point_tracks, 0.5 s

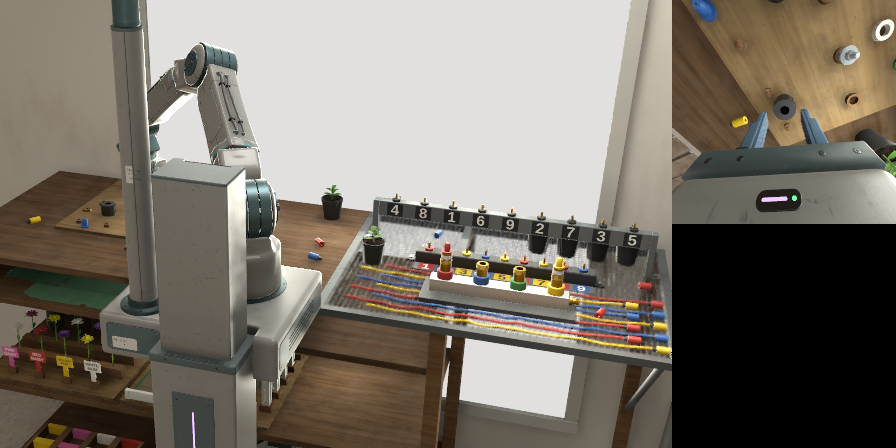R -481 -42 2276, -2 92 40, 60 -31 74, 47. Base. Camera 962, 3 -92 -40
0: (143.4, 162.1, 2.228)
1: (136.7, 210.5, 2.251)
2: (156.4, 202.6, 2.301)
base: (0.000, 0.000, 0.000)

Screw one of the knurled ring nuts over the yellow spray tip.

0: (144.3, 167.5, 2.233)
1: (137.5, 215.6, 2.257)
2: (157.2, 207.6, 2.307)
